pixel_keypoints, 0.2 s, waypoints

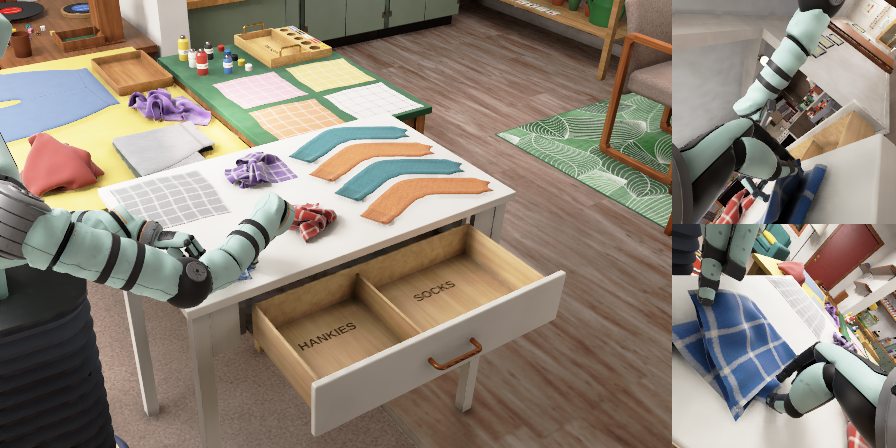R -198 84 1669, -2 84 55, -54 -47 70, 9, tips 12 24 104, 13 54 105, 6 37 62. L -293 93 1589, 62 72 31, -76 44 48, 0, tips 12 -33 106, 14 -44 106, 6 -38 53. Base. Camera 1853, 2 -84 -55

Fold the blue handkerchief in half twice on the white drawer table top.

R411488500417559499411547502t500500500i500500500m500500499 L329504499364566499370560500t502480492i503519492m500500500 B500500500
